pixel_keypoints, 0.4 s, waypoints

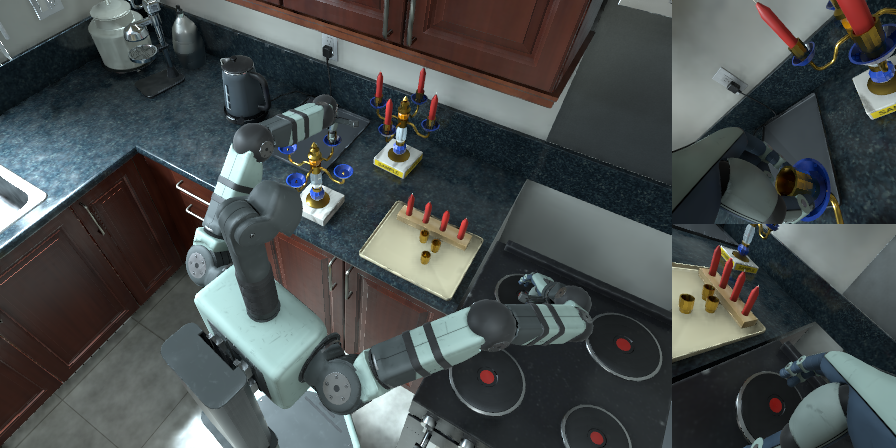R 480 185 1199, -23 55 80, 29 -75 59, 74, tips 12 -4 104, 20 83 105, 5 83 105, -8 34 55. L -11 -278 1457, 1 62 78, -6 78 -62, 16, tips 14 -19 105, 13 -57 105, 5 -37 59, -8 -35 52. Base. Camera 1212, -1 -62 -78

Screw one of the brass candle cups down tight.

R713574500684632498686582502t500499500i500499500m500500500r500500500 L495318500495368503496362497t495488498i504512497m500500500r500500499 B500500500
